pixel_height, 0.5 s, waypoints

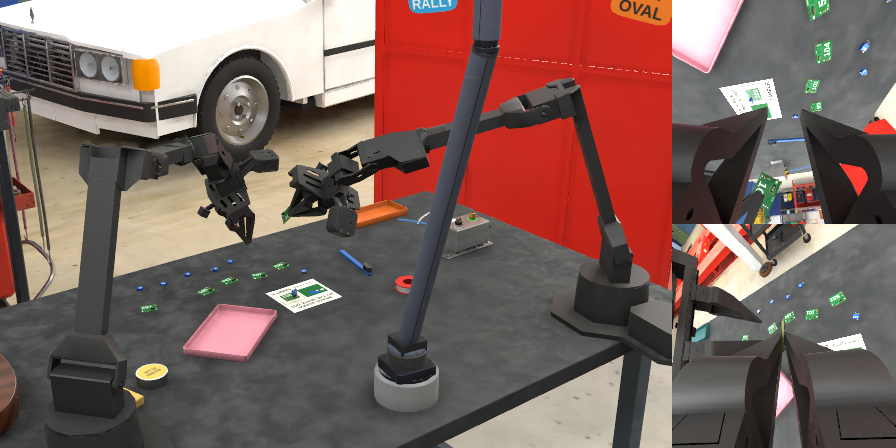R -85 615 1573, -68 65 35, 73 51 45, 1. L -175 655 1568, 30 92 25, -42 -11 90, 30. Camera 783, 0 38 93, 100 1 0

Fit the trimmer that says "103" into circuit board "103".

R335187218465532513499 L261239105532577563500
